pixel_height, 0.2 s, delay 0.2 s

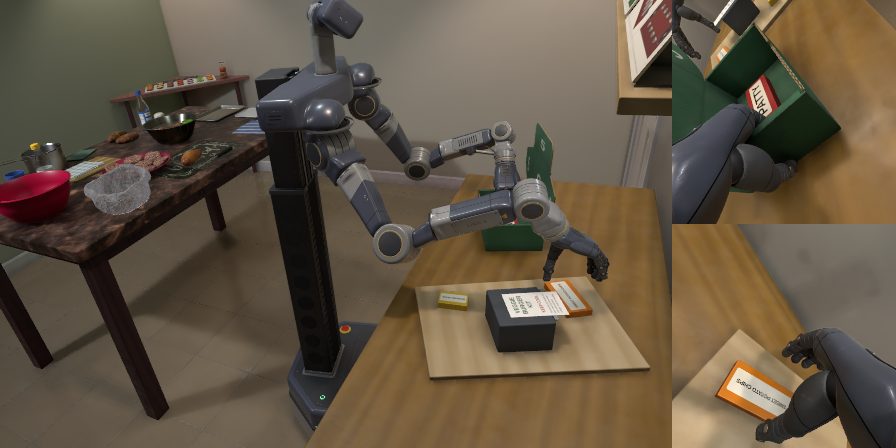R 453 664 871, 0 100 1, 100 0 5, 86, tips 15 -3 125, 21 97 125, 4 98 126, -13 98 122, -28 98 106. L 447 735 1335, 4 100 -5, 21 4 98, 6, tips 17 -41 124, 21 -62 125, 4 -61 125, -13 -62 121, -28 -63 109. Base. Camera 752, -5 48 87, 99 11 0

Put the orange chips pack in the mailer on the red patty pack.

R570273087499500499501t500500500i500500500m500501500r500499500l500501500 L501208011501500500494t500497499i500502500m500501499r500501500l500500500 B500500500
